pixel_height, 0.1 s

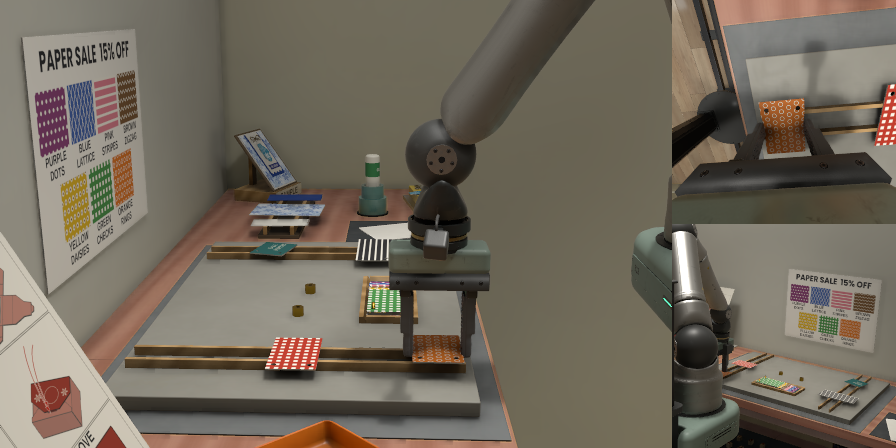R 112 377 916, 0 100 0, -100 0 7, 55. Base. Camera 422, 0 24 97, 100 1 0

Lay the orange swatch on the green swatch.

R434329060500500500499 B500500500
